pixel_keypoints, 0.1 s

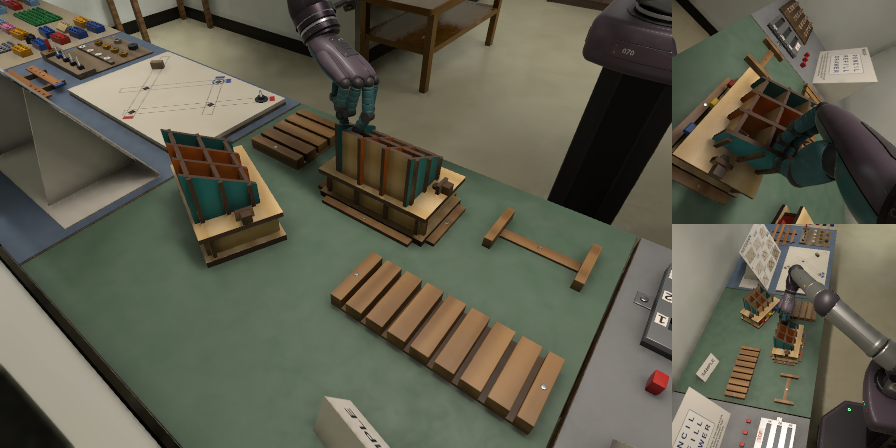R 22 -158 681, -7 84 54, 78 38 -50, 1, tips 14 39 124, 23 55 125, 6 55 125, -10 43 56, -22 42 51. Base. Camera 1277, -2 -72 -69

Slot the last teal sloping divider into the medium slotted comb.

R520240506509355503517359507t502518493i498490496m500491495r500499500l501499501
